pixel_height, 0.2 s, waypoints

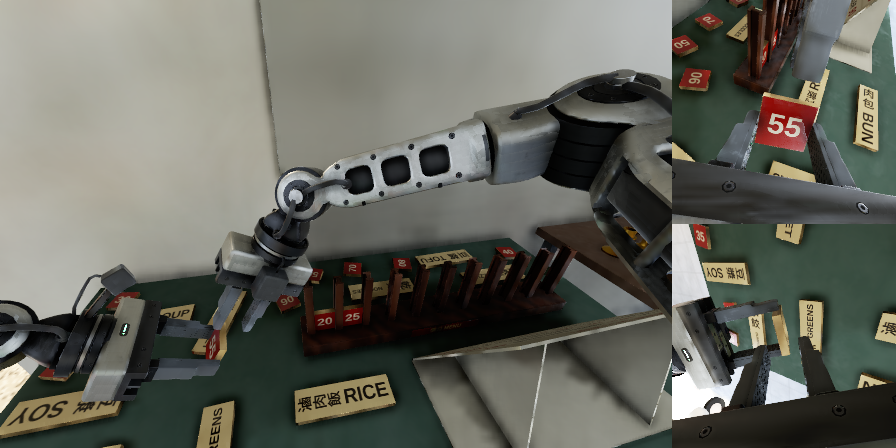R -142 302 243, -51 83 -21, 77 55 33, 30. L -185 349 230, 76 57 31, 38 0 -93, 49. Base. Camera 500, 0 51 86, 100 0 0

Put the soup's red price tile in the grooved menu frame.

R228328182499502500500 L210348153500500499487 B500500500
